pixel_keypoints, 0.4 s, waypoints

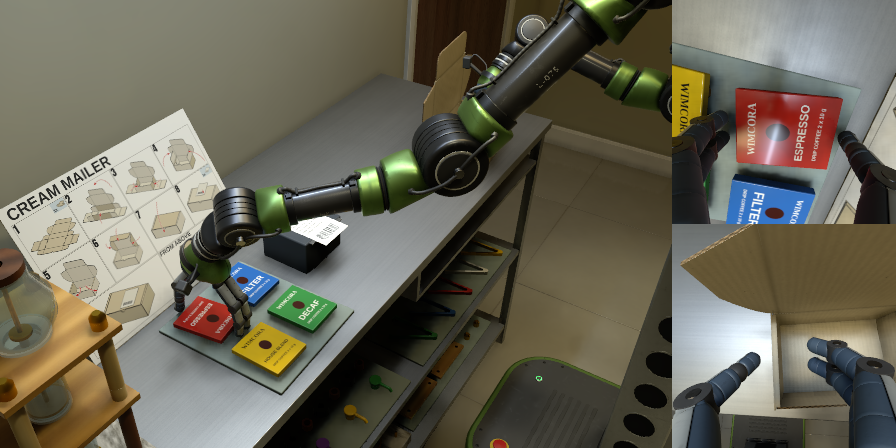R 296 -248 1617, -44 56 71, 46 -53 71, 48, tips 0 -33 146, 12 32 146, -12 32 146. L -223 162 1234, -2 84 54, -91 -24 34, 114, tips 0 66 146, 12 -65 147, -12 -65 147. Base. Camera 891, 0 -80 -59

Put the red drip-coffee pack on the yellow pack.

R655286500620351498631330502t500500500i500500500m500500500 L369551500349620497401646503t500488500i500512500m500512500 B500500500
